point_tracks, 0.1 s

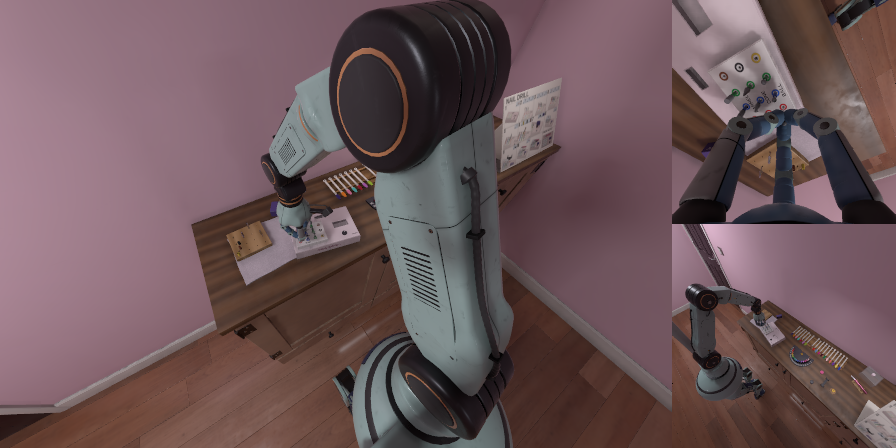R -110 32 675, 0 62 78, -60 63 -50, 0, tips 0 -7 147, 6 3 147, -7 4 146. Base. Head -31 52. Camera 645, 0 -62 -78
0: (292.4, 206.6, 0.581)
1: (300.7, 231.5, 0.680)
2: (296.2, 235.8, 0.670)
3: (0.000, -0.007, 0.147)
4: (0.006, 0.003, 0.147)
5: (-0.007, 0.004, 0.146)
base: (0.000, 0.000, 0.000)
head: (-0.548, 0.899)

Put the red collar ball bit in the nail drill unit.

0: (292.7, 207.9, 0.585)
1: (300.9, 232.5, 0.684)
2: (296.4, 236.8, 0.674)
3: (0.000, 0.000, 0.143)
4: (-0.002, -0.002, 0.142)
5: (0.001, -0.001, 0.142)
